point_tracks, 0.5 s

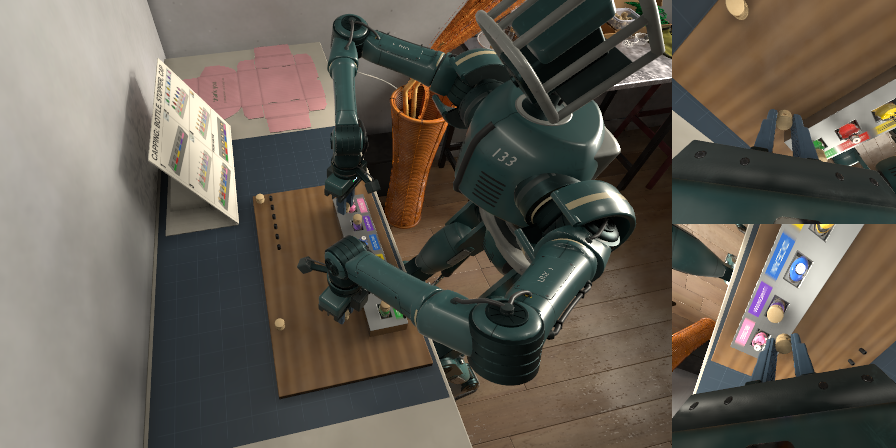R 23 -46 1077, 0 63 78, -57 64 -52, 21. L 17 188 917, 0 63 78, 60 -62 50, 21. Base. Camera 914, 0 -62 -78
0: (345.4, 169.7, 0.984)
1: (348.8, 199.6, 1.088)
2: (339.7, 209.7, 1.066)
10: (344.4, 282.4, 0.823)
11: (348.8, 304.8, 0.927)
12: (337.4, 318.8, 0.906)
base: (0.000, 0.000, 0.000)

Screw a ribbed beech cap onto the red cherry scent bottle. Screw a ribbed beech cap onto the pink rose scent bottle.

0: (351.8, 158.9, 1.007)
1: (348.5, 191.1, 1.107)
2: (352.0, 196.3, 1.095)
10: (371.5, 251.9, 0.849)
11: (365.7, 279.9, 0.948)
12: (369.8, 287.2, 0.937)
